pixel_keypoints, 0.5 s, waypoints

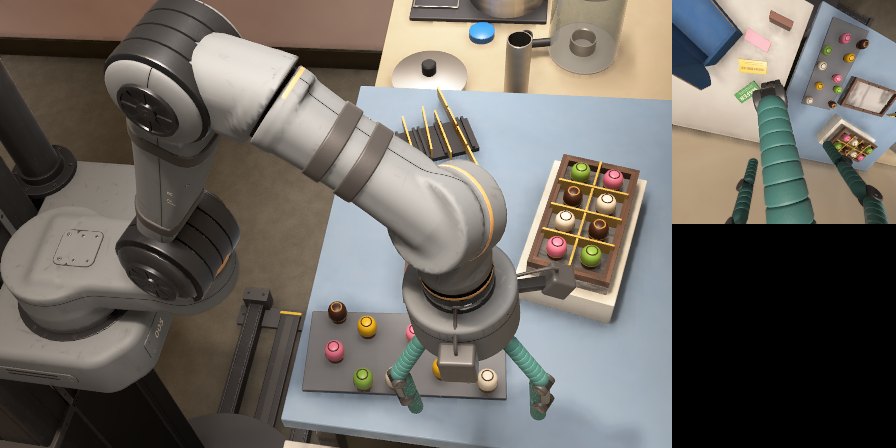R 150 163 872, 22 57 79, -76 -40 51, 128. Base. Camera 1947, -12 -59 -80

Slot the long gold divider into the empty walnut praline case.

R629644502701780501583676501 B500583499
